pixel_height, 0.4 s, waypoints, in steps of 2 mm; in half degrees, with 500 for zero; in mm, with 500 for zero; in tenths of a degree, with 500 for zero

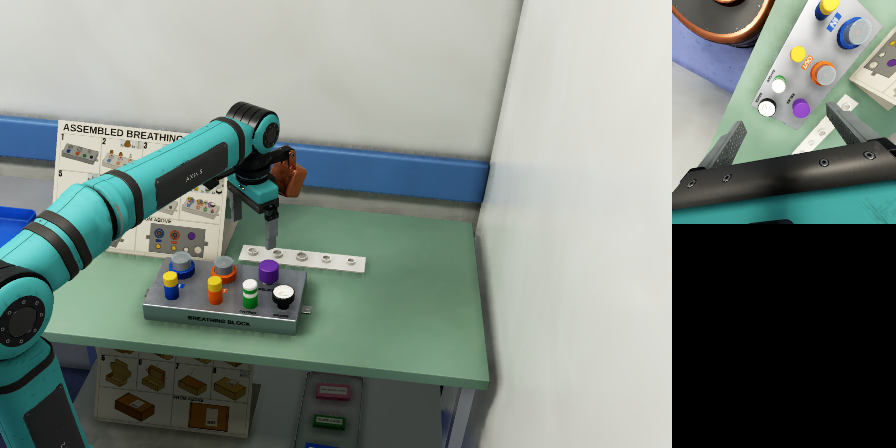R -122 814 1139, 0 100 0, -64 0 77, 110. Base. Camera 1845, 3 57 82, 100 -5 0

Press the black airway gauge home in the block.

done
